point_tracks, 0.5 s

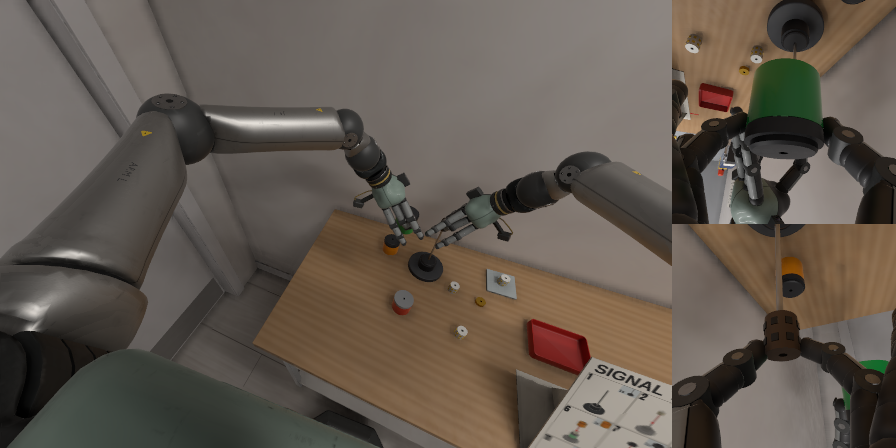R 321 -7 723, -43 27 86, -66 56 -50, 21, tips 0 -21 145, 23 85 143, 0 18 146, -23 89 140. L 193 -23 689, 58 57 59, 4 -74 67, 51, tips 0 36 145, 23 -78 145, 0 -33 146, -23 -77 145. Base. Camera 777, 0 -68 -74
0: (486.4, 206.9, 0.620)
1: (450.0, 216.7, 0.734)
2: (443.8, 224.6, 0.713)
3: (0.000, -0.021, 0.145)
4: (0.023, 0.085, 0.143)
5: (0.000, 0.018, 0.146)
6: (-0.023, 0.089, 0.140)
10: (385.2, 186.0, 0.618)
11: (403.6, 205.6, 0.713)
12: (407.3, 224.2, 0.665)
13: (0.000, 0.036, 0.145)
14: (0.023, -0.078, 0.145)
15: (0.000, -0.033, 0.146)
16: (-0.023, -0.077, 0.145)
base: (0.000, 0.000, 0.000)

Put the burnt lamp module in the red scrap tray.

0: (523.7, 213.8, 0.571)
1: (476.9, 225.3, 0.680)
2: (473.6, 230.9, 0.666)
3: (0.000, -0.002, 0.137)
5: (0.000, -0.009, 0.133)
6: (-0.023, 0.090, 0.140)
10: (384.9, 185.9, 0.618)
11: (403.7, 207.4, 0.707)
12: (406.6, 222.1, 0.670)
13: (0.000, 0.016, 0.140)
14: (0.023, -0.077, 0.145)
15: (0.000, -0.002, 0.137)
